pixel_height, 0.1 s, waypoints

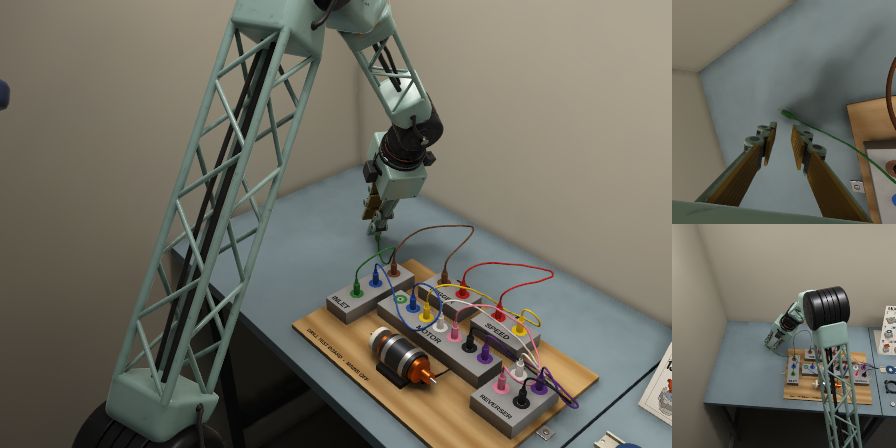R 51 823 1277, -22 89 40, 21 44 -87, 31. Camera 897, -2 55 84, 100 4 0

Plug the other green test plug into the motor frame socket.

R374220071504533523500
